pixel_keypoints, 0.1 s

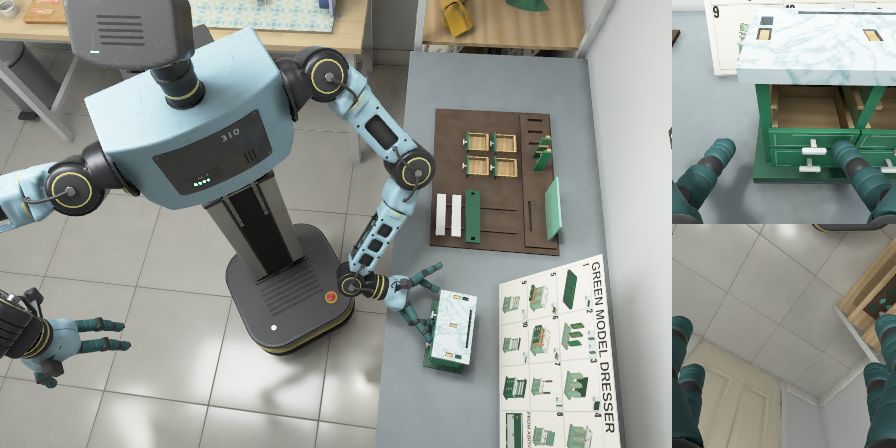R -432 224 841, 8 41 91, 88 -45 13, 112, tips 19 -66 131, 19 66 131, -19 66 131, -19 -66 131. L 241 195 1192, 94 30 17, -21 90 -39, 112, tips 19 92 115, 19 -92 115, -19 -43 132, -19 43 130. Base. Camera 1261, -7 -41 -91

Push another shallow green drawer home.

R206672500 L548596495590656498597579498t500499501i500500500m500500500r500499502 B500500500
